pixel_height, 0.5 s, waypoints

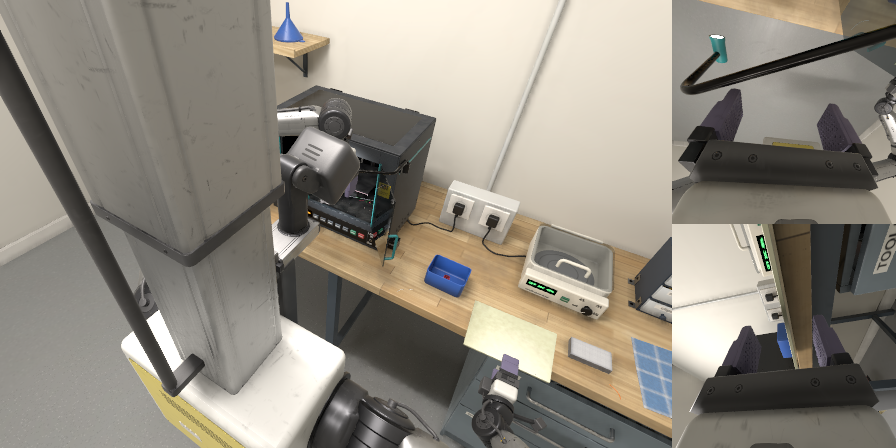R 483 890 474, 48 1 88, -1 100 -1, 66. L 15 530 773, 0 100 0, 86 0 -52, 94. Base. Camera 897, 3 65 76, 100 -5 0

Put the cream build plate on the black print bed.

R506357006501500499438 L332182367
